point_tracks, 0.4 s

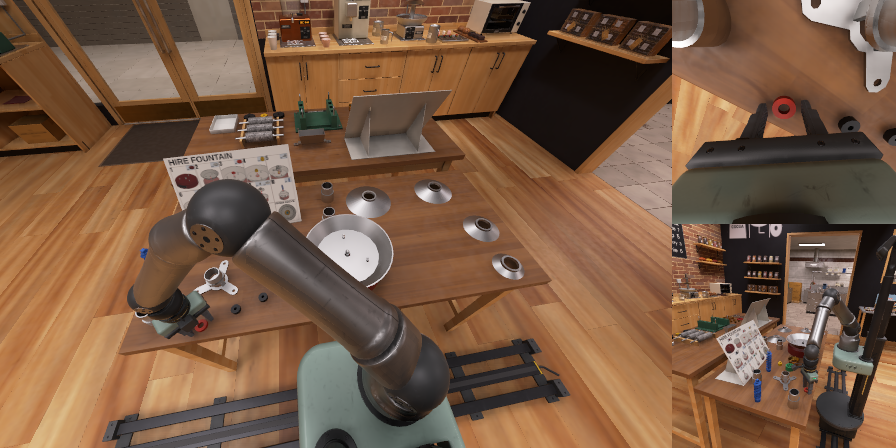R -399 294 656, 0 64 77, 68 -56 47, 48. Base. Camera 709, 0 -64 -77
0: (176.4, 309.5, 0.564)
1: (187.2, 332.8, 0.640)
2: (209.8, 314.7, 0.672)
base: (0.000, 0.000, 0.000)

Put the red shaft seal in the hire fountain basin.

0: (176.5, 309.9, 0.563)
1: (195.6, 326.2, 0.652)
2: (202.2, 320.9, 0.661)
